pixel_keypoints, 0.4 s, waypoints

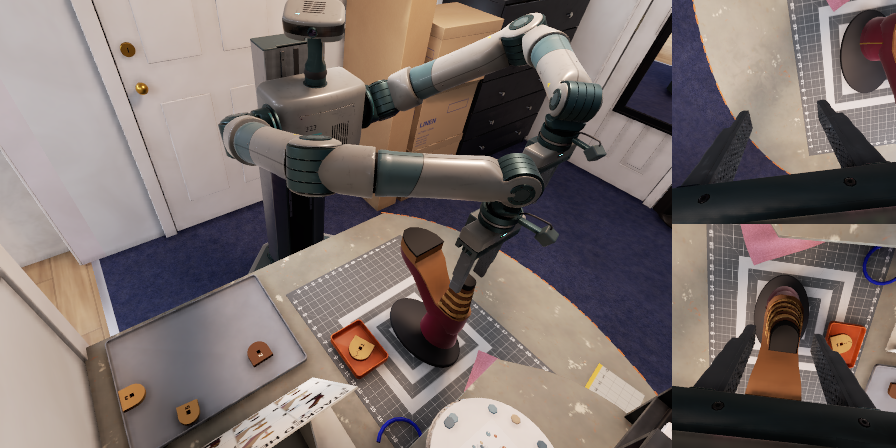R 281 114 778, -5 72 70, -83 37 -43, 66. L 447 -50 881, -5 72 70, -83 36 -43, 79. Base. Camera 909, 4 -72 -70

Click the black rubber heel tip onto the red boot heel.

R661485434658533451620568431 L705407500 B500500500
